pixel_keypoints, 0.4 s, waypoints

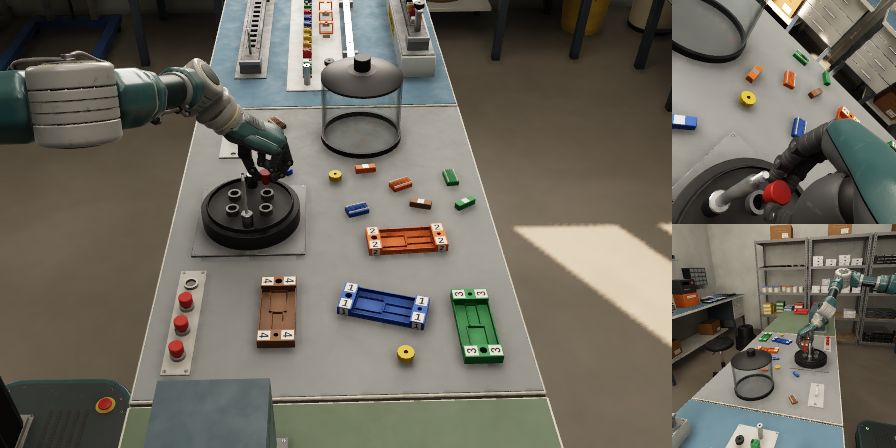R -128 -89 1257, -1 75 66, 98 -12 16, 14, tips 15 33 124, 25 62 125, 7 61 125, -10 42 56, -22 42 51. Base. Camera 832, 0 -76 -65

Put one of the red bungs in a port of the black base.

R426357510424440510435439508t505535484i496481492m499484492r500501500l500500500 B500500500
